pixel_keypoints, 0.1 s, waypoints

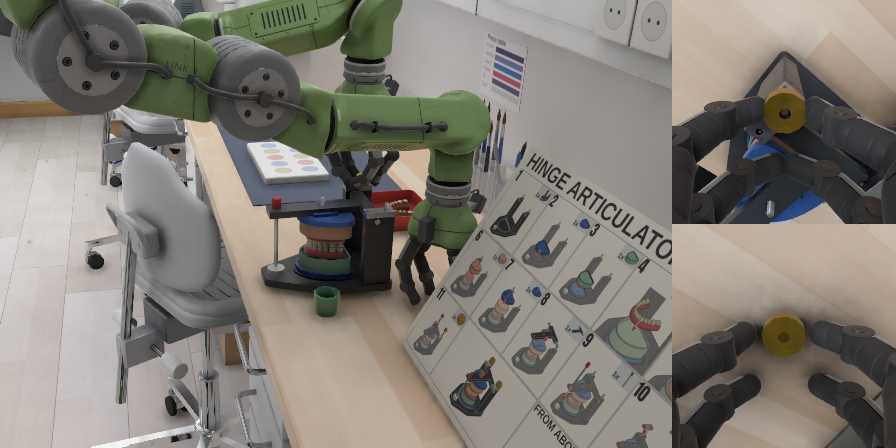R 142 103 1079, -4 91 41, 75 30 -59, 30, tips 19 -23 147, 18 23 146, -18 23 146, -18 -24 147. L 34 -70 1152, -4 91 41, 81 27 -52, 18, tips 19 17 146, 18 -17 147, -18 -5 142, -18 6 143. Base. Camera 1396, 4 -91 -41

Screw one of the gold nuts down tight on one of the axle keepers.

R607492500582598501615617498i500500500m500500500r500500500 L523312505523431505515423504t500485494i500521491m500508496r500492496 B500500500
